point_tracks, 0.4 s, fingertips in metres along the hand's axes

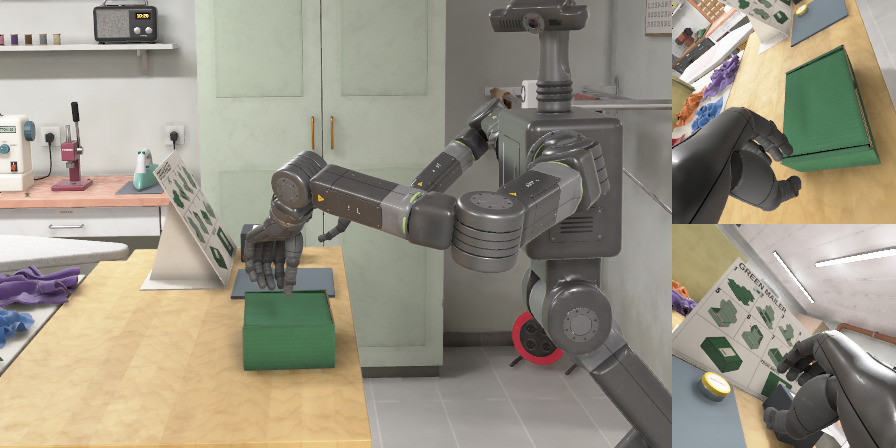R -49 8 2472, -71 61 36, -66 -75 -2, 42, tips 15 18 125, 21 76 126, 4 73 125, -12 74 121, -28 90 109. L -88 99 1759, -1 97 22, 44 21 -87, 26, tips 15 -27 124, 21 -67 126, 4 -68 126, -12 -68 122, -27 -70 109. Base. Camera 581, -1 -98 -19
0: (350.5, 194.4, 2.429)
1: (322.4, 236.4, 2.473)
2: (304.8, 216.4, 2.471)
3 thumb: (0.015, 0.018, 0.125)
4 index: (0.021, 0.076, 0.126)
5 middle: (0.004, 0.073, 0.125)
6 ring: (-0.012, 0.074, 0.121)
7 little: (-0.028, 0.090, 0.109)
10: (281.7, 212.2, 1.732)
11: (287.2, 286.9, 1.739)
12: (276.2, 279.9, 1.779)
13 thumb: (0.015, -0.027, 0.124)
14 index: (0.021, -0.067, 0.126)
15 middle: (0.004, -0.068, 0.126)
16 ring: (-0.012, -0.068, 0.122)
17 little: (-0.027, -0.070, 0.109)
base: (0.000, 0.000, 0.000)

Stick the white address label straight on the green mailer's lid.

0: (357.4, 193.9, 2.528)
1: (326.7, 229.2, 2.579)
2: (314.2, 213.2, 2.576)
3 thumb: (0.015, 0.024, 0.125)
4 index: (0.021, 0.068, 0.126)
5 middle: (0.004, 0.068, 0.125)
6 ring: (-0.012, 0.068, 0.121)
10: (281.5, 212.4, 1.732)
11: (287.1, 287.1, 1.739)
12: (276.0, 280.0, 1.779)
13 thumb: (0.015, -0.026, 0.124)
16 ring: (-0.012, -0.067, 0.122)
